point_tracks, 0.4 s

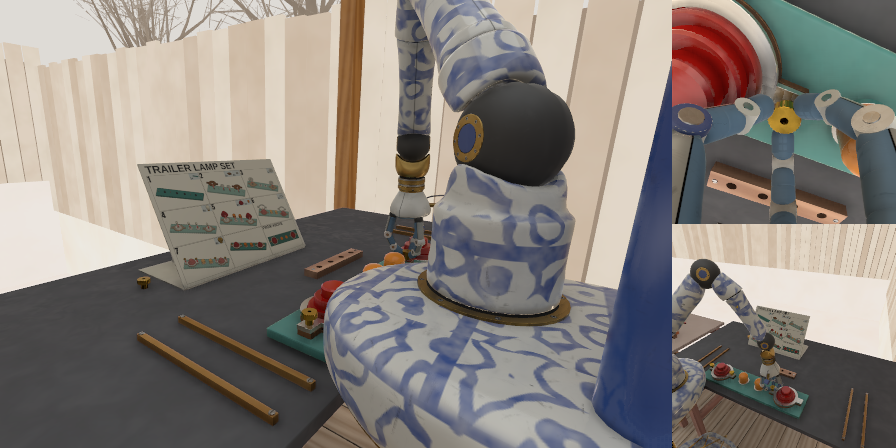R 173 63 859, 2 95 32, -67 25 -70, 19, tips 0 -17 145, 15 8 145, -17 8 145. Base. Camera 319, 3 -97 -23
0: (409.6, 201.1, 0.821)
1: (411.5, 247.0, 0.873)
2: (402.9, 251.9, 0.846)
3: (0.000, -0.017, 0.145)
4: (0.015, 0.008, 0.145)
5: (-0.017, 0.008, 0.145)
base: (0.000, 0.000, 0.000)

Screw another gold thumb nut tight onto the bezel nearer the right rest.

0: (409.4, 201.1, 0.821)
1: (411.8, 248.7, 0.863)
2: (402.6, 250.0, 0.856)
3: (0.000, -0.013, 0.143)
4: (0.008, 0.005, 0.142)
5: (-0.008, 0.005, 0.142)
